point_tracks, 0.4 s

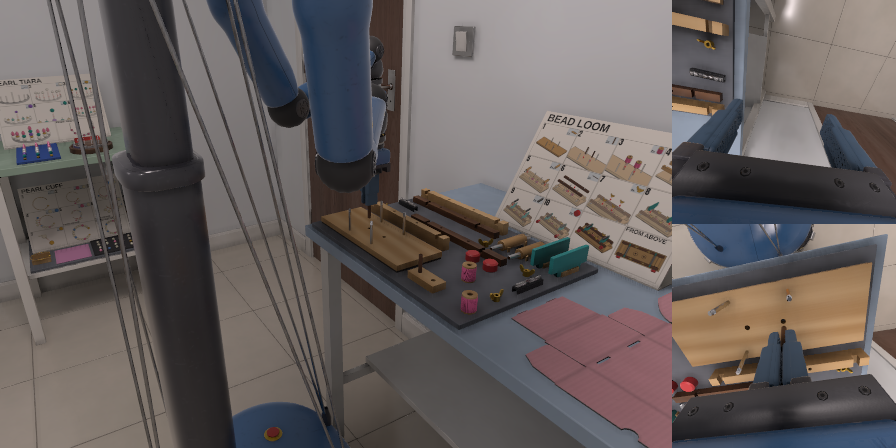R 78 -59 1190, 2 92 39, -51 -33 80, 7. L 94 -255 1443, 2 92 39, -51 -33 80, 94. Base. Camera 515, -2 -92 -39
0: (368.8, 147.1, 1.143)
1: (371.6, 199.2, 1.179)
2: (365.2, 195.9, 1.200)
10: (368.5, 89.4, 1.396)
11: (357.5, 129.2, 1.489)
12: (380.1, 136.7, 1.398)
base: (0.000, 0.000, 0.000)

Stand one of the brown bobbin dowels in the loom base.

0: (368.7, 152.5, 1.147)
1: (370.7, 203.8, 1.186)
2: (365.9, 201.2, 1.202)
